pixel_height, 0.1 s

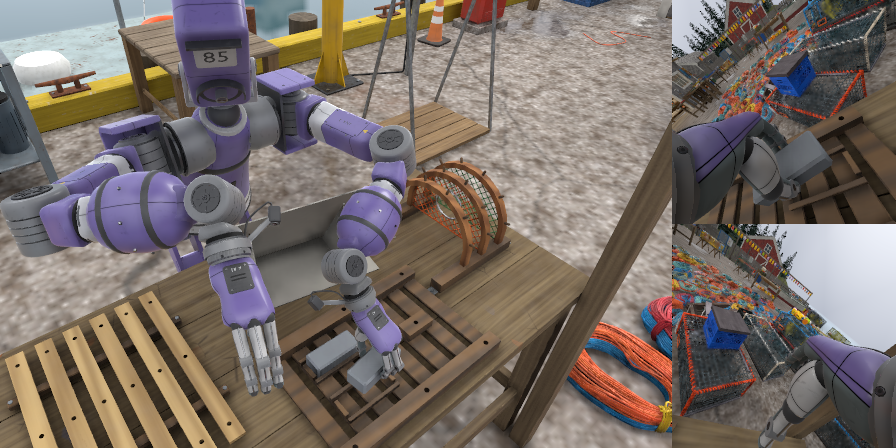R -90 578 405, 8 96 -26, 38 -27 -89, 96, tips 15 -12 123, 21 106 124, 4 106 125, -13 107 122. L 99 854 583, 1 100 2, -73 0 68, 44, tips 15 -17 125, 24 -76 125, 7 -76 125, -10 -42 57. Base. Camera 962, 1 64 77, 100 -2 0

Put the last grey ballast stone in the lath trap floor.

R261352385t500500500i500500500r500500500 L367371089500514500485t502475494i499513497m499513496r500500500 B500500500
